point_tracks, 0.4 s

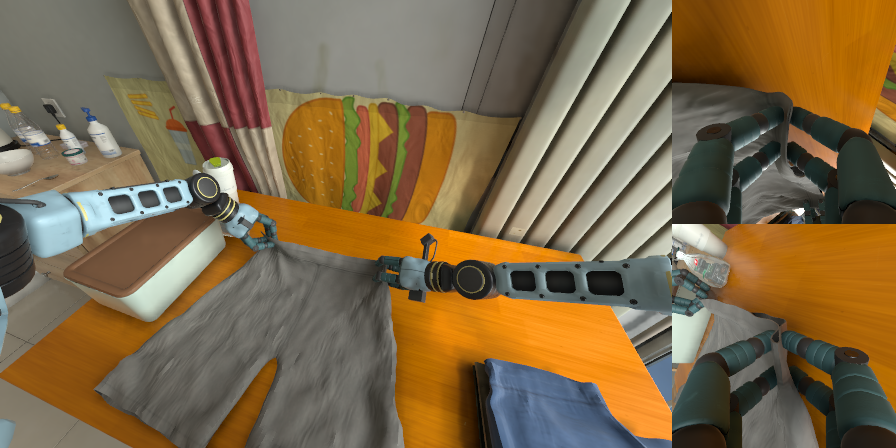R 107 116 603, -63 9 77, 73 39 56, 0, tips 19 -10 129, 19 4 127, -19 8 129, -19 -8 128. L -185 41 692, 50 50 71, 54 -82 20, 0, tips 18 9 129, 19 -7 128, -19 -9 130, -19 7 129. Base. Head 8 40. Camera 558, 0 -76 -64
0: (424.9, 274.7, 0.511)
1: (376.9, 270.1, 0.597)
2: (382.1, 272.4, 0.609)
3: (0.019, -0.010, 0.129)
4: (0.019, 0.004, 0.127)
5: (-0.019, 0.008, 0.129)
6: (-0.019, -0.008, 0.128)
10: (233.9, 215.0, 0.607)
11: (270.2, 234.8, 0.694)
12: (265.9, 240.8, 0.690)
13: (0.018, 0.009, 0.129)
14: (0.019, -0.007, 0.128)
15: (-0.019, -0.009, 0.130)
16: (-0.019, 0.007, 0.129)
base: (0.000, 0.000, 0.000)
head: (0.138, 0.698)

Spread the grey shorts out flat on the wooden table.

0: (426.7, 266.4, 0.527)
1: (381.7, 269.0, 0.616)
2: (387.2, 272.2, 0.624)
3: (0.019, 0.008, 0.119)
4: (0.019, -0.018, 0.113)
5: (-0.019, -0.018, 0.112)
6: (-0.019, 0.019, 0.111)
10: (248.5, 212.1, 0.623)
11: (277.7, 234.0, 0.715)
12: (273.6, 239.7, 0.708)
13: (0.019, -0.008, 0.120)
14: (0.019, 0.019, 0.112)
15: (-0.019, 0.019, 0.112)
16: (-0.019, -0.019, 0.112)
